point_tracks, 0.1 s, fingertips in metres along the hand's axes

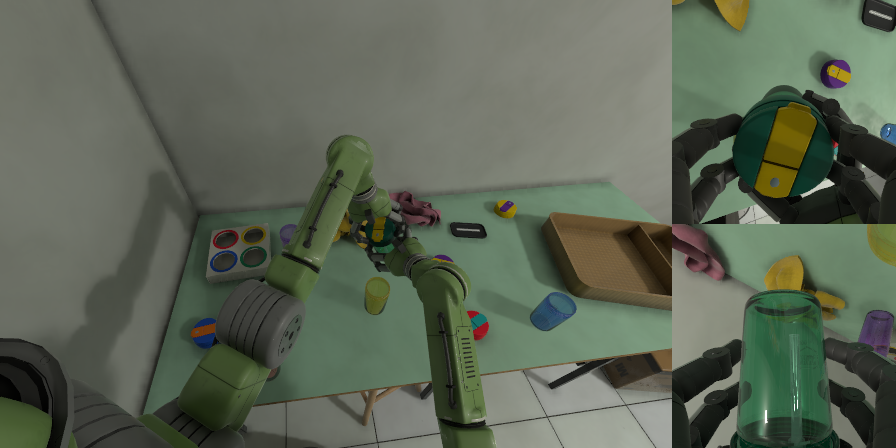R 130 49 762, -27 -27 93, -80 60 -5, 55, tips 19 -35 146, 18 36 146, -18 36 146, -18 -36 146. L 109 16 714, 34 53 77, 94 -24 -25, 60, tips 19 37 146, 18 -39 146, -18 -37 146, -18 36 146. Base. Camera 804, 0 -68 -73
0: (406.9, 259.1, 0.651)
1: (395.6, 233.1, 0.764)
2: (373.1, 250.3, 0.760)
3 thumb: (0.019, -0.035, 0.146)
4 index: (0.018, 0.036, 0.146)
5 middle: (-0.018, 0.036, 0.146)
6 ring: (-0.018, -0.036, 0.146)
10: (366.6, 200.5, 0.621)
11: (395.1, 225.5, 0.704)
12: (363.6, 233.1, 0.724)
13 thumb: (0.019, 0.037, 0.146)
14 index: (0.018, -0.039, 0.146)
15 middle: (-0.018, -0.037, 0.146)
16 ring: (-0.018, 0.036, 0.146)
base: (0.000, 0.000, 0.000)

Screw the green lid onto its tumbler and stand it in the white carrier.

0: (407.0, 258.9, 0.650)
1: (393.2, 234.4, 0.762)
2: (375.2, 248.3, 0.759)
3 thumb: (0.019, 0.002, 0.131)
4 index: (0.018, -0.018, 0.119)
5 middle: (-0.018, -0.018, 0.120)
6 ring: (-0.018, 0.016, 0.122)
10: (366.9, 201.3, 0.622)
11: (392.3, 227.3, 0.706)
12: (366.6, 232.8, 0.723)
13 thumb: (0.017, 0.000, 0.133)
14 index: (0.024, 0.014, 0.122)
15 middle: (-0.012, 0.015, 0.123)
16 ring: (-0.012, -0.014, 0.124)
